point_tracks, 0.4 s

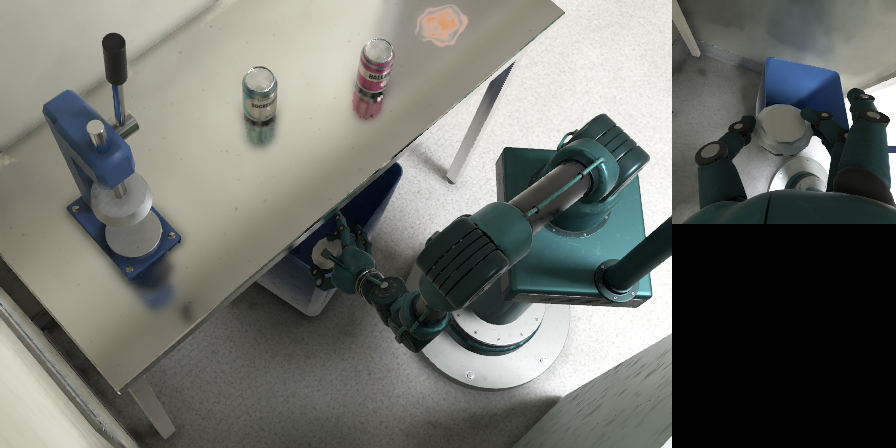R -16 61 1813, -50 -35 79, 57 -82 0, 60, tips 0 -44 144, 35 78 145, 12 28 146, -12 41 147, -35 78 145. Camera 2373, 8 -37 -92
0: (357.0, 274.4, 1.718)
1: (316.4, 267.5, 1.813)
2: (338.1, 236.1, 1.813)
3: (0.000, -0.044, 0.144)
4: (0.035, 0.078, 0.145)
5: (0.012, 0.028, 0.146)
6: (-0.012, 0.041, 0.147)
7: (-0.035, 0.078, 0.145)

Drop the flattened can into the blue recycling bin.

0: (344.1, 245.0, 1.818)
1: (312.9, 238.8, 1.921)
2: (328.6, 213.8, 1.917)
3: (0.000, -0.036, 0.144)
6: (-0.012, 0.027, 0.145)
7: (-0.035, 0.077, 0.145)
